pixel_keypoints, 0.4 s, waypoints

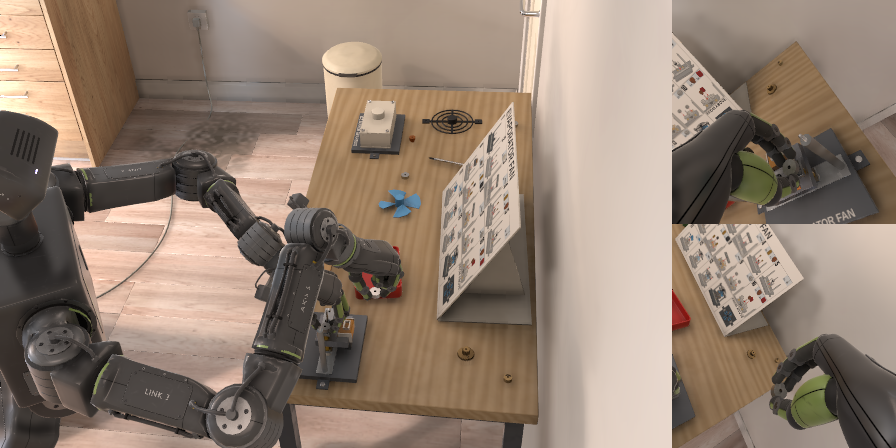R 64 112 1464, 7 75 66, 90 -33 29, 11, tips 14 35 125, 24 61 125, 6 61 125, -10 43 56, -22 42 51. L -22 193 1670, 7 76 65, -99 0 11, 15, tips 15 -32 125, 24 -63 126, 6 -61 126, -10 -40 66, -21 -39 59. Base. Camera 2193, -7 -75 -65

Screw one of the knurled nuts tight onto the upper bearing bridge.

R534520500532601501542594499t501510497i499494498m500496499r500500500l500500500 L483583499483650498493648501t502483494i499507497m500508496r500500497l501500497 B500500500
